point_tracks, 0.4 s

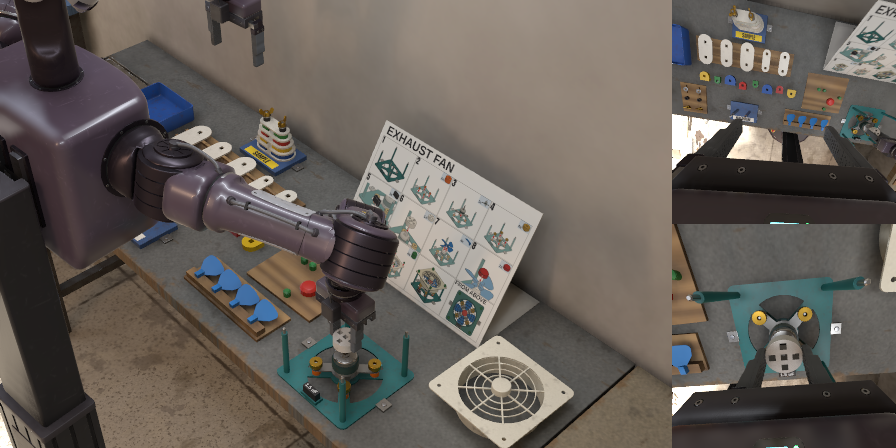R 18 210 1821, 1 76 65, 67 47 -57, 46. L -193 -342 1911, 1 76 65, 73 44 -52, 110. Base. Camera 1452, -1 -76 -65
0: (344.2, 289.7, 1.743)
1: (332.6, 326.3, 1.840)
2: (356.8, 345.5, 1.802)
10: (231.3, -8.4, 1.833)
11: (259.0, 59.5, 1.878)
12: (213.7, 36.3, 1.945)
base: (0.000, 0.000, 0.000)

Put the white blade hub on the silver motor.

0: (344.1, 293.4, 1.749)
1: (334.8, 331.4, 1.843)
2: (354.4, 347.1, 1.812)
10: (231.3, -8.4, 1.833)
11: (259.0, 59.4, 1.878)
12: (213.7, 36.3, 1.945)
